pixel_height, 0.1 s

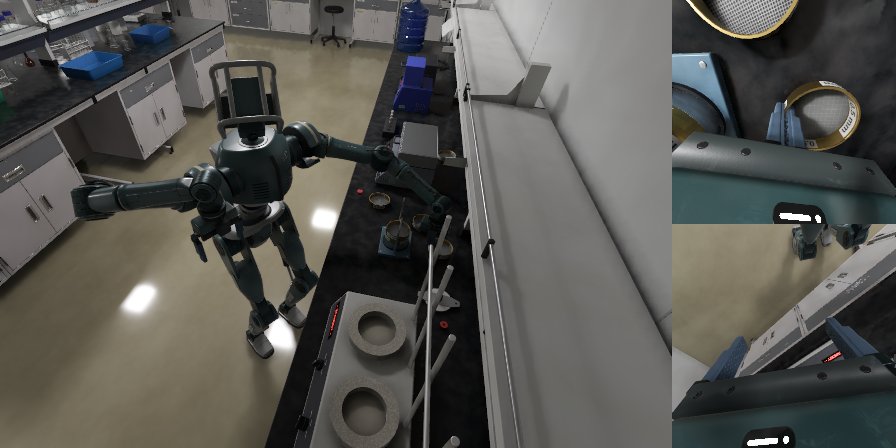R -291 727 668, 0 100 0, 67 0 74, 110. L 434 1043 1002, 0 100 0, 89 0 -46, 2. Base. Camera 1070, 3 69 73, 100 -4 0

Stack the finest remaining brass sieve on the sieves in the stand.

R221245343 L429237063500500500498 B500500500
